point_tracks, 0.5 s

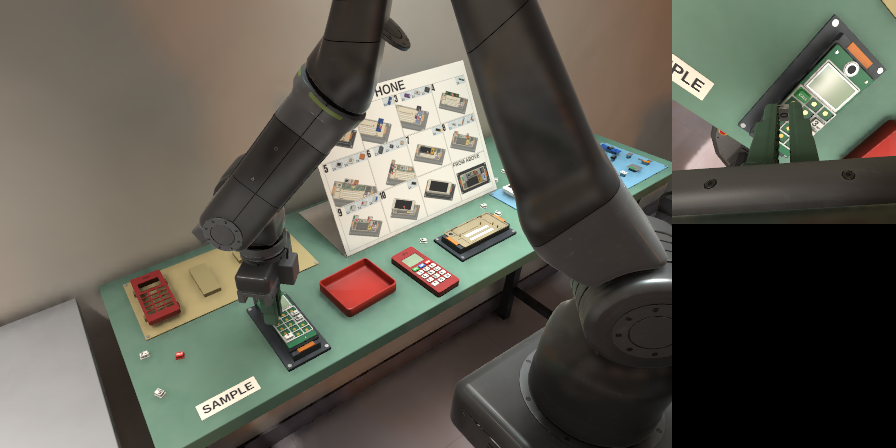R -96 136 727, 3 81 58, 19 -58 79, 8. Base. Camera 594, -4 -81 -58
0: (262.4, 251.2, 0.657)
1: (269.4, 318.6, 0.716)
2: (274.7, 305.5, 0.738)
base: (0.000, 0.000, 0.000)

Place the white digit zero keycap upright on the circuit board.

0: (287.4, 261.4, 0.651)
1: (299.4, 327.5, 0.712)
2: (290.5, 316.2, 0.731)
